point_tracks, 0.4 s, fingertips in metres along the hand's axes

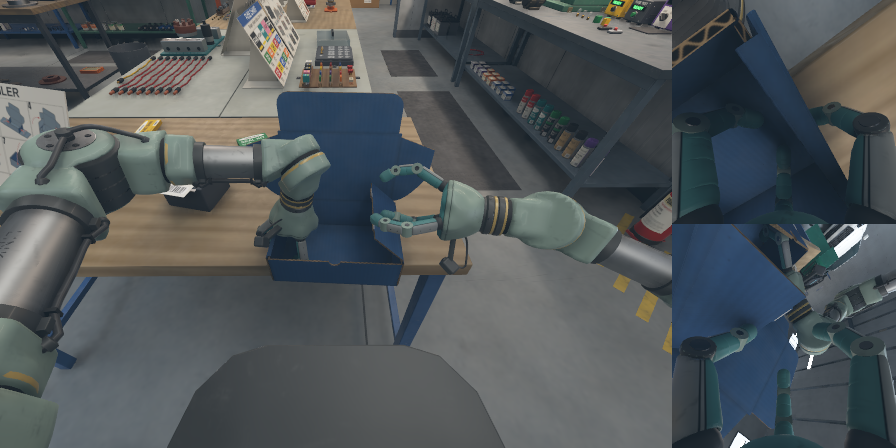R 85 -34 478, -93 -13 33, -26 -40 -88, 72, tips 0 -43 147, 39 22 147, -39 22 147. L -102 57 619, -19 65 73, -98 -18 -10, 48, tips 0 32 135, 27 -17 132, -27 -16 133. Base. Head 0 46. Camera 492, 0 -69 -72
0: (460.1, 211.1, 0.438)
1: (386.9, 214.5, 0.518)
2: (381.5, 189.3, 0.437)
3 thumb: (0.000, -0.043, 0.147)
4 index: (0.039, 0.022, 0.147)
5 middle: (-0.039, 0.022, 0.147)
10: (293.8, 211.9, 0.531)
11: (274.0, 246.0, 0.616)
12: (304.5, 251.1, 0.623)
13 thumb: (0.000, 0.032, 0.135)
14 index: (0.027, -0.017, 0.132)
15 middle: (-0.027, -0.016, 0.133)
base: (0.000, 0.000, 0.000)
head: (0.001, 0.803)

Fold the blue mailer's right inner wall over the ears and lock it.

0: (456.5, 212.9, 0.442)
1: (384.0, 215.4, 0.521)
2: (379.1, 190.0, 0.439)
3 thumb: (0.000, -0.045, 0.147)
4 index: (0.039, 0.023, 0.147)
10: (295.2, 215.9, 0.537)
11: (272.1, 248.1, 0.621)
12: (307.5, 254.2, 0.630)
13 thumb: (0.000, 0.032, 0.134)
14 index: (0.039, -0.031, 0.140)
